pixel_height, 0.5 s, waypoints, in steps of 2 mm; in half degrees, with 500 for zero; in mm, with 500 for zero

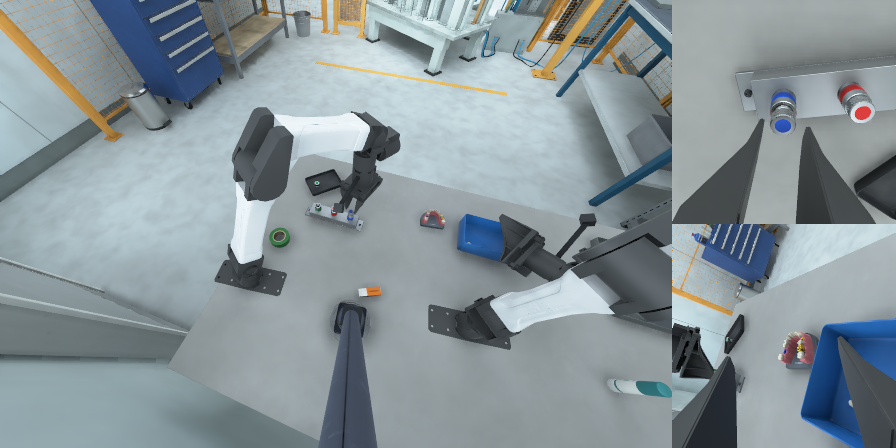R 454 499 319, -50 27 82, 70 69 20, 75. L 47 555 400, 2 100 1, -79 1 61, 29. Camera 1481, 0 85 53, 100 0 0

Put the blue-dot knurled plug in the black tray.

R507220491 L351208461500626502500
